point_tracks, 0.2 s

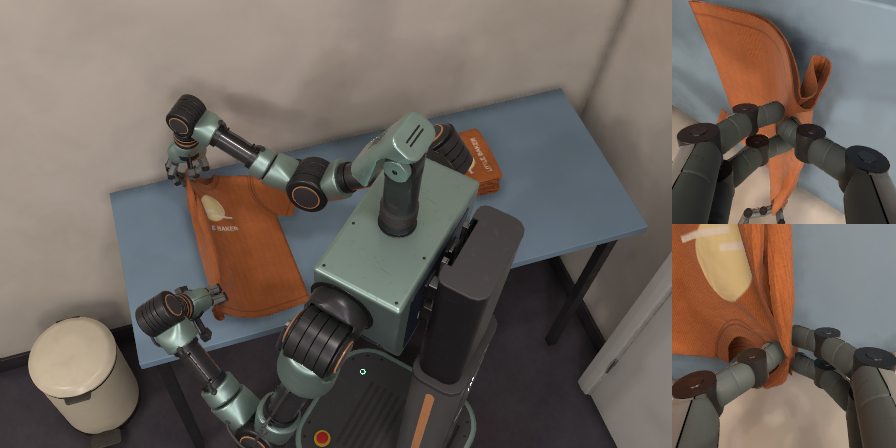R -365 -114 1871, -15 54 83, -95 17 -28, 2, tips 0 -8 143, 12 11 145, -12 11 146. L -271 166 1693, 30 -3 95, -83 48 28, 0, tips 0 4 143, 12 -8 145, -12 1 143. Base. Camera 1616, 1 -55 -84
0: (186.0, 146.5, 1.772)
1: (191.0, 176.0, 1.874)
2: (182.2, 177.3, 1.868)
3: (0.000, -0.008, 0.143)
4: (0.012, 0.011, 0.145)
5: (-0.012, 0.011, 0.146)
10: (187.5, 304.8, 1.578)
11: (209.9, 299.6, 1.695)
12: (217.0, 295.5, 1.690)
13: (0.000, 0.004, 0.143)
14: (0.012, -0.008, 0.145)
15: (-0.012, 0.001, 0.143)
base: (0.000, 0.000, 0.000)

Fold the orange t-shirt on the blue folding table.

0: (180.5, 150.3, 1.778)
1: (186.4, 179.3, 1.881)
2: (178.3, 180.7, 1.876)
3: (0.000, 0.009, 0.133)
4: (0.012, -0.004, 0.139)
5: (-0.012, -0.005, 0.138)
10: (181.5, 307.9, 1.585)
11: (204.6, 303.7, 1.702)
12: (211.7, 299.6, 1.697)
13: (0.000, -0.012, 0.133)
14: (0.012, 0.010, 0.137)
15: (-0.012, 0.009, 0.138)
